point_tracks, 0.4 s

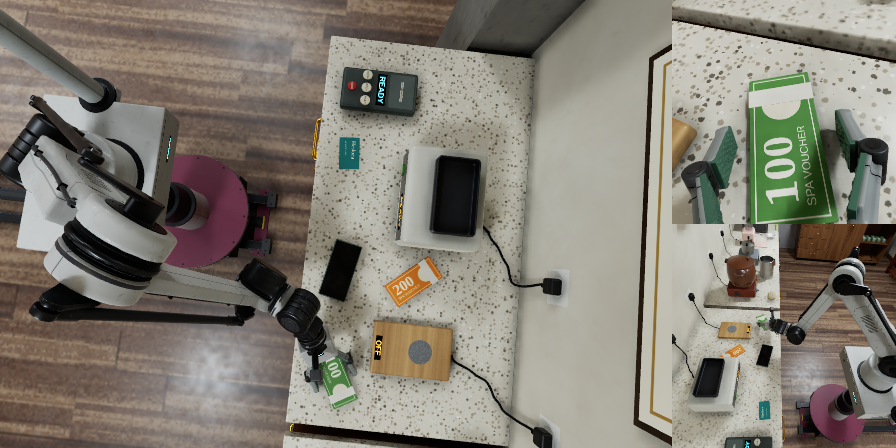R -4 386 994, 31 79 53, -92 39 -4, 88. Base. Camera 1039, 1 -9 -100
0: (317.7, 347.5, 0.931)
1: (353.5, 368.9, 0.996)
2: (313.6, 386.4, 0.992)
base: (0.000, 0.000, 0.000)

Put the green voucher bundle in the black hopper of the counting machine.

0: (317.9, 347.5, 0.930)
1: (343.9, 373.1, 0.995)
2: (323.2, 382.2, 0.992)
